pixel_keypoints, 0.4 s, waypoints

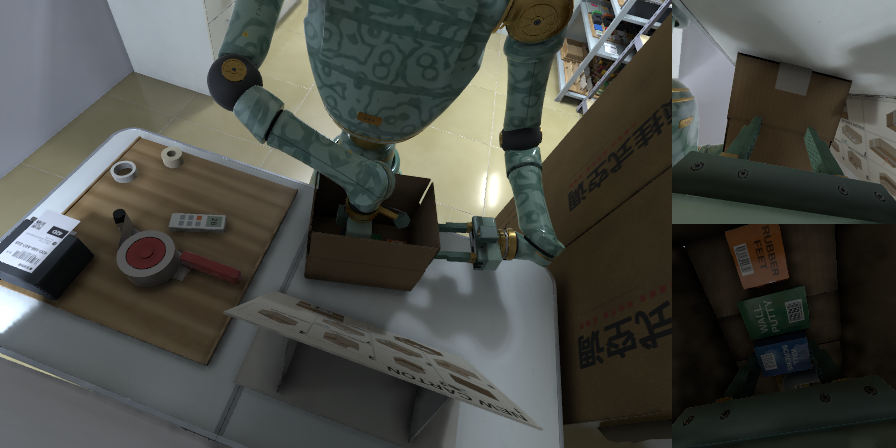R 36 40 811, -12 55 82, -7 82 -57, 63. L 226 37 776, -99 -4 14, -11 82 -56, 60. Base. Camera 723, 12 -56 -82

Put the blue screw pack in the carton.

R522483513513508509512549514 L657528500 B500500500
